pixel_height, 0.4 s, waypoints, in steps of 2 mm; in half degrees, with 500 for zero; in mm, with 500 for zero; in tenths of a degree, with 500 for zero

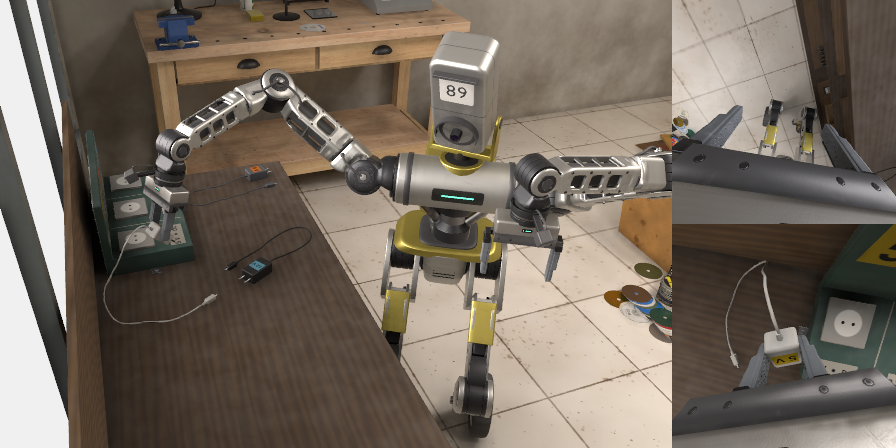R -390 843 1219, -23 95 -21, -69 0 73, 39. L 360 749 973, 0 100 0, -98 0 18, 110. Base. Camera 1760, 1 56 83, 100 -2 0

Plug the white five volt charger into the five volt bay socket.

R136220461474524535490 L515269505 B500500500
